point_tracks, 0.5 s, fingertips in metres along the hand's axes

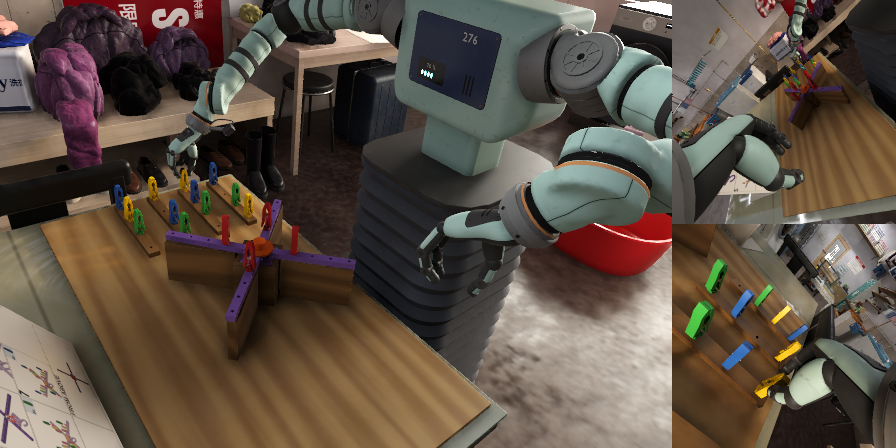R -381 -127 1256, -9 83 56, -79 28 -54, 5, tips 13 27 104, 13 52 105, 5 37 60. L 139 64 581, -9 82 56, 85 36 -39, 31, tips 12 -18 104, 18 -61 105, 4 -62 105. Base. Camera 703, 9 -83 -55
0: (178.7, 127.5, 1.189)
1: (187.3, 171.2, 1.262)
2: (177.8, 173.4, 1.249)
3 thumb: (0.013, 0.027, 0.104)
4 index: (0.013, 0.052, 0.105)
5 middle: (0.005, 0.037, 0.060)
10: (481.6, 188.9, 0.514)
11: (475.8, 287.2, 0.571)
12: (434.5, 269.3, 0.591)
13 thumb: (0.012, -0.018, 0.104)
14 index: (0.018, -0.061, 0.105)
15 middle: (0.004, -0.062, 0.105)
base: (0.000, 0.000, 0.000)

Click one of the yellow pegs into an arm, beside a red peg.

0: (184.4, 101.9, 1.129)
1: (191.2, 149.1, 1.203)
2: (184.3, 151.5, 1.189)
3 thumb: (0.014, 0.035, 0.101)
4 index: (0.014, 0.046, 0.103)
5 middle: (0.005, 0.037, 0.055)
10: (482.0, 189.0, 0.514)
11: (476.0, 287.2, 0.571)
12: (434.7, 269.4, 0.591)
14 index: (0.018, -0.060, 0.105)
